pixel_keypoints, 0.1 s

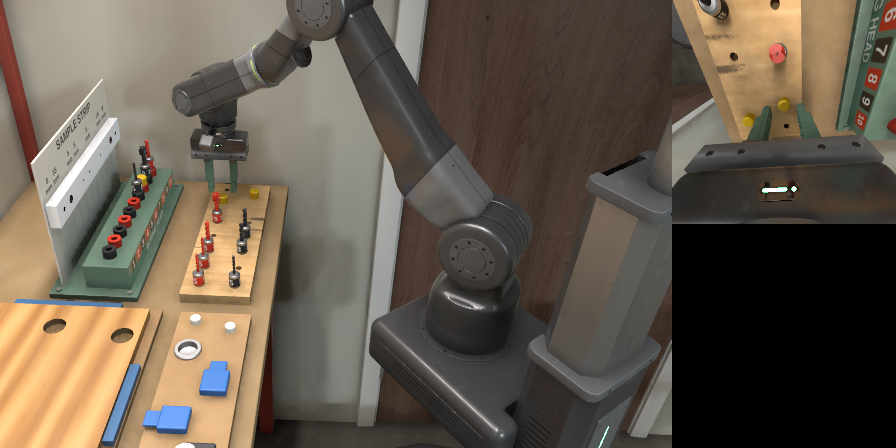R -240 -82 1346, -5 82 56, -100 -4 -2, 36. Camera 1615, 5 -82 -56

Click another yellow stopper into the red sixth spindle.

R383370504400446503373445504
